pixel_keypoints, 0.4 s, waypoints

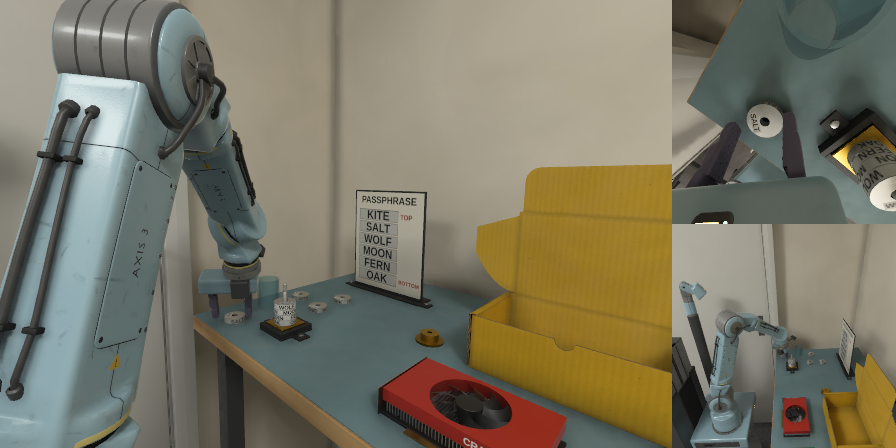R -180 171 669, -5 91 42, 99 0 12, 51. Base. Camera 1125, 1 -99 -12

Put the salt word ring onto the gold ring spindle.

R405553503404630508415629498 B500500500
